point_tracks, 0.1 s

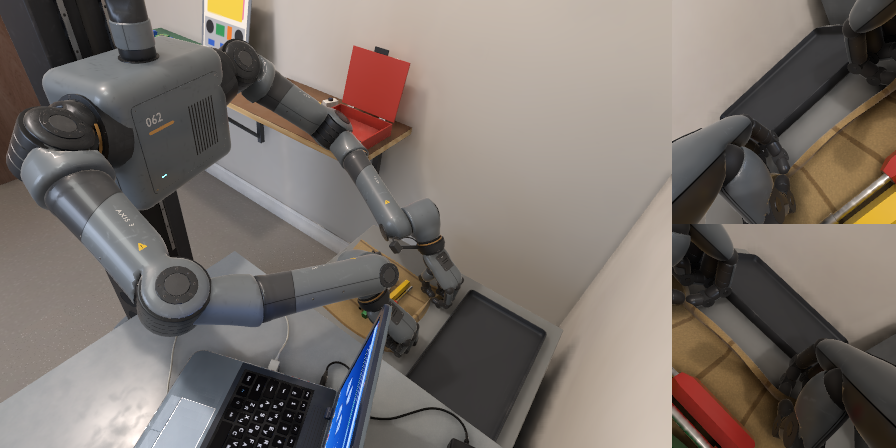R 128 264 864, -6 76 65, 85 38 -36, 0, tips 17 36 107, 24 49 108, 6 44 69, -13 41 61. L 242 189 966, -7 76 65, -69 -51 51, 0, tips 17 -36 106, 24 -50 108, 6 -44 70, -13 -40 63. Base. Camera 753, 6 -76 -65
0: (402.7, 309.7, 0.785)
1: (389.1, 340.8, 0.867)
2: (397.3, 345.3, 0.860)
3: (0.017, 0.036, 0.107)
4: (0.024, 0.049, 0.108)
5: (0.006, 0.044, 0.069)
6: (-0.013, 0.041, 0.061)
10: (445.9, 266.3, 0.888)
11: (430.1, 297.2, 0.971)
12: (436.8, 302.1, 0.961)
13: (0.017, -0.036, 0.106)
14: (0.024, -0.050, 0.108)
15: (0.006, -0.044, 0.070)
16: (-0.013, -0.040, 0.063)
base: (0.000, 0.000, 0.000)

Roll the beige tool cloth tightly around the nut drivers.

0: (400.5, 299.3, 0.775)
1: (386.9, 331.8, 0.856)
2: (395.2, 336.3, 0.849)
3: (0.018, 0.042, 0.104)
4: (0.024, 0.043, 0.104)
5: (0.006, 0.044, 0.066)
6: (-0.013, 0.041, 0.059)
10: (443.7, 258.6, 0.882)
11: (427.8, 290.3, 0.965)
12: (434.5, 295.2, 0.955)
13: (0.018, -0.042, 0.105)
14: (0.024, -0.045, 0.105)
15: (0.006, -0.044, 0.068)
16: (-0.013, -0.040, 0.060)
